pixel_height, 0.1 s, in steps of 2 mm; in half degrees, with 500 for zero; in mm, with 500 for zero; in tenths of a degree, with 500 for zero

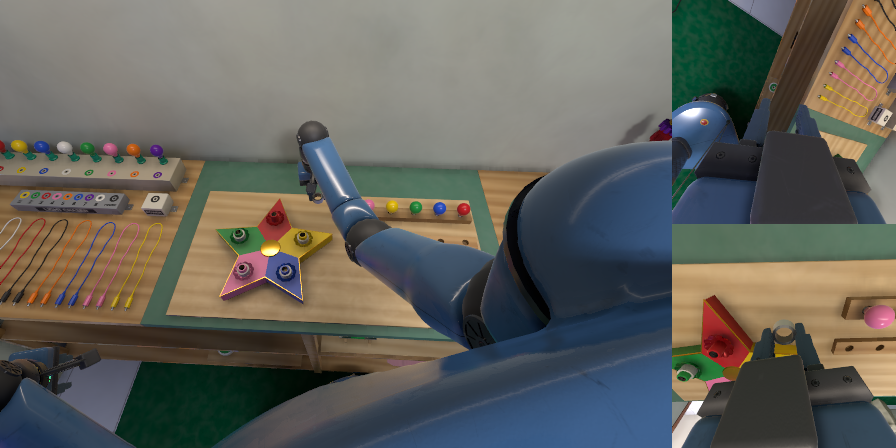R -56 726 598, 1 100 0, 99 -1 12, 32. L -534 656 94, -33 91 23, -19 -31 93, 39. Base. Camera 1617, 0 83 56, 100 0 0

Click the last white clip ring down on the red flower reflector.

R300196450500500500491 L060372481 B500500500
